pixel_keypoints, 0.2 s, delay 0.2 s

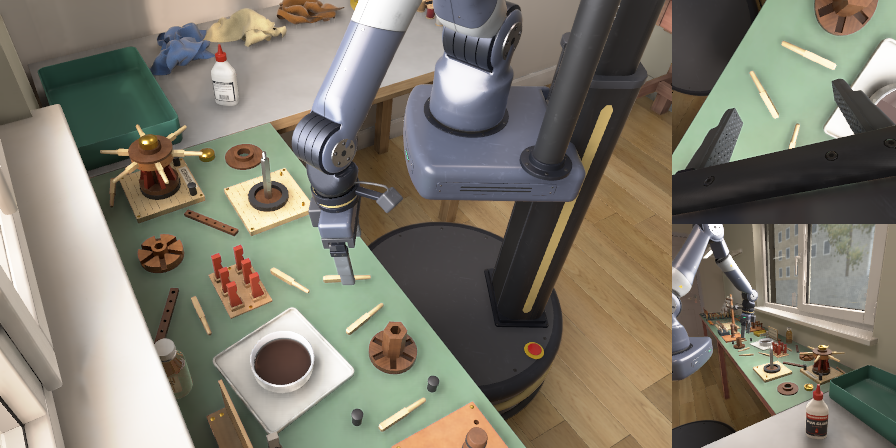R 24 47 947, 17 69 70, -12 72 -69, 91. Base. Camera 833, 1 -70 -72

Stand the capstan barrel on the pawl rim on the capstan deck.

R548530444548566454547654449 B500500500
